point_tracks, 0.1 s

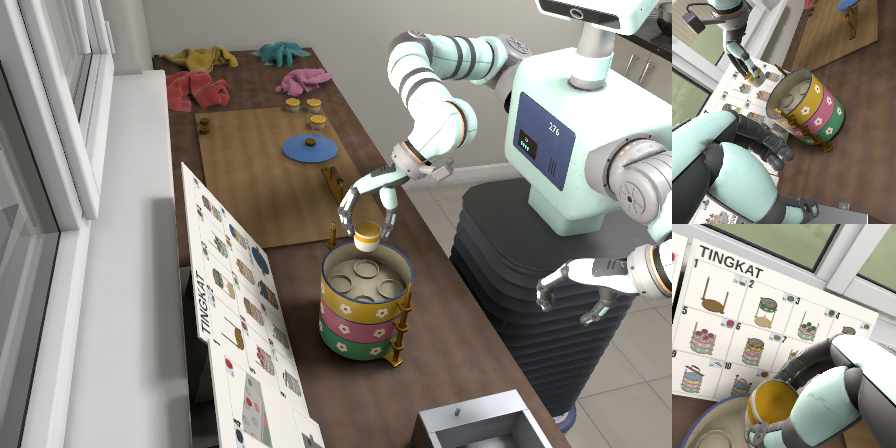R 49 11 840, -10 94 33, -99 -13 8, 38, tips 13 12 105, 18 63 105, 4 64 105. L 318 117 720, -13 75 65, 86 41 -31, 38, tips 13 -14 104, 18 -65 105, 4 -65 105. Base. Camera 796, 5 -78 -62
0: (375.1, 155.9, 0.801)
1: (384.0, 232.0, 0.838)
2: (347.9, 227.2, 0.843)
3: (0.013, 0.012, 0.105)
4: (0.018, 0.063, 0.105)
5: (0.004, 0.064, 0.105)
10: (607.8, 245.0, 0.641)
11: (588.3, 318.0, 0.711)
12: (546.4, 298.5, 0.728)
13: (0.013, -0.014, 0.104)
14: (0.018, -0.065, 0.105)
15: (0.004, -0.065, 0.105)
base: (0.000, 0.000, 0.000)

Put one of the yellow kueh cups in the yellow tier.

0: (378.8, 186.7, 0.804)
1: (381.3, 261.1, 0.840)
2: (354.6, 256.3, 0.846)
3: (0.013, 0.023, 0.103)
4: (0.018, 0.057, 0.104)
5: (0.004, 0.059, 0.104)
10: (608.2, 245.3, 0.641)
11: (588.5, 318.3, 0.711)
12: (546.6, 298.7, 0.728)
